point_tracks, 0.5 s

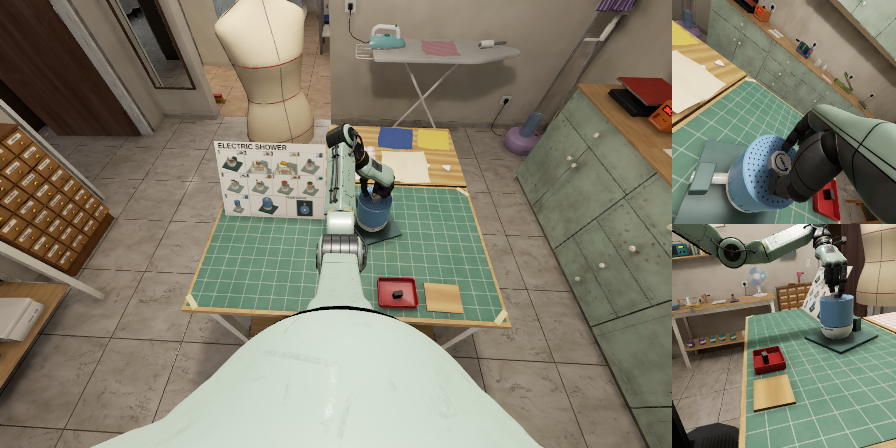R 141 -108 928, 0 58 81, 99 9 -7, 29, tips 18 23 149, 20 89 150, 9 54 77, -13 51 69. Camera 1750, 0 -58 -81
0: (379.7, 166.5, 0.830)
1: (368.1, 191.8, 0.930)
2: (382.2, 192.9, 0.926)
3: (0.018, 0.023, 0.149)
4: (0.020, 0.089, 0.150)
5: (0.009, 0.054, 0.077)
6: (-0.013, 0.051, 0.069)

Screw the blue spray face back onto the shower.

0: (379.8, 166.9, 0.831)
1: (369.9, 196.0, 0.919)
2: (380.6, 189.5, 0.937)
3: (0.019, 0.022, 0.149)
4: (0.019, 0.090, 0.150)
5: (0.008, 0.053, 0.088)
6: (-0.013, 0.049, 0.079)
